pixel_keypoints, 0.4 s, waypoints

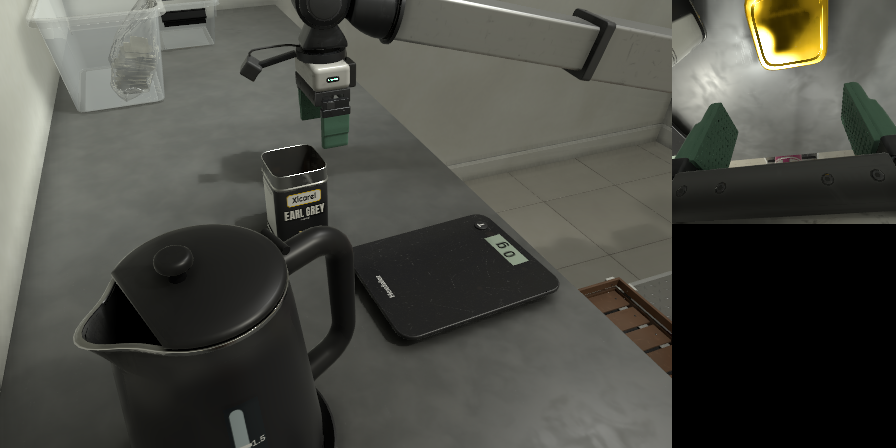R -20 -152 800, 1 81 58, -35 -55 76, 94. Camera 448, -1 -81 -59

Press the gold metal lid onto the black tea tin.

R480267529494404529472357526
